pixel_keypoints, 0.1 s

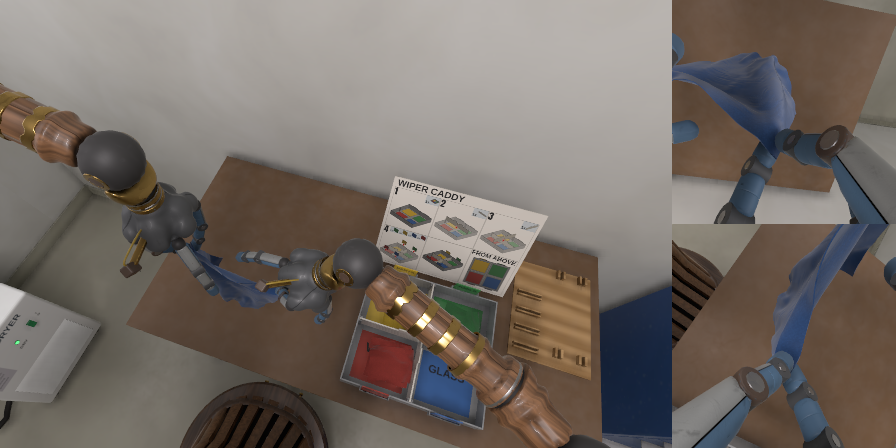R -121 147 800, -55 29 78, 43 -70 57, 0, tips 0 -2 180, 116 0 177, -4 11 183, -115 0 177. L -310 46 742, -1 47 88, -80 52 -29, 0, tips 0 2 176, 115 0 177, 5 -11 180, -116 0 177. Base. Camera 1090, 0 -48 -88

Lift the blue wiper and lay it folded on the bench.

R469582491442604494449591499t500532477i500500500m504449458 L327493509346540506357528509t500476482i500500501m494544463 B500500500
